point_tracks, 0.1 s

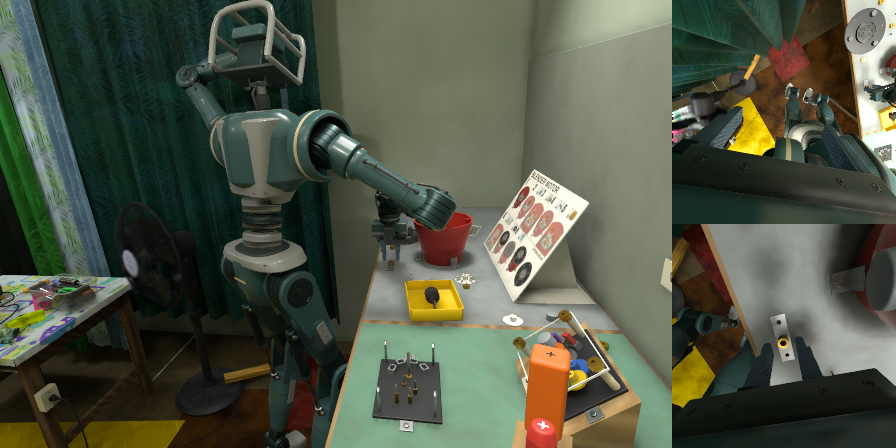R 180 105 1289, 8 95 31, 97 -1 -23, 32. L -222 -422 1435, 8 95 30, 69 17 -70, 110. Base. Camera 541, -8 -95 -30
0: (388.6, 220.2, 1.252)
1: (382.1, 255.0, 1.295)
2: (398.0, 255.2, 1.283)
10: (269.9, 72.1, 1.399)
11: (284.9, 106.4, 1.390)
12: (264.1, 107.9, 1.481)
base: (0.000, 0.000, 0.000)

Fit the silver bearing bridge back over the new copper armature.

0: (388.7, 221.3, 1.253)
1: (382.2, 255.9, 1.296)
2: (398.0, 256.1, 1.284)
10: (269.8, 72.1, 1.399)
11: (284.9, 106.5, 1.390)
12: (264.1, 107.9, 1.481)
